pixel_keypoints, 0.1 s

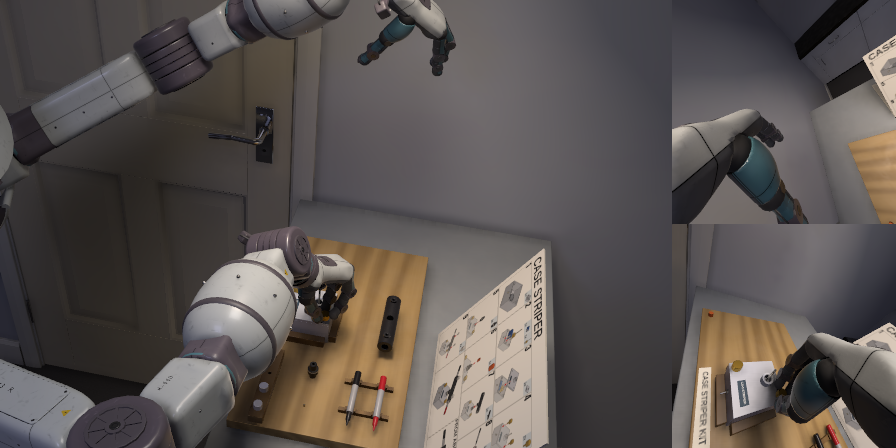R -22 161 1486, -3 76 65, 78 -38 49, 10, tips 21 42 153, 34 72 155, 9 72 156. L 123 -301 1469, -27 52 81, -95 -4 -30, 119, tips 21 14 152, 30 -130 154, 6 -130 154. Base. Camera 1157, 6 -78 -63

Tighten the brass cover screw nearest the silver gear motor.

R489558501482631503492625499t501508497i499496498m500498497 L588185500t500500500
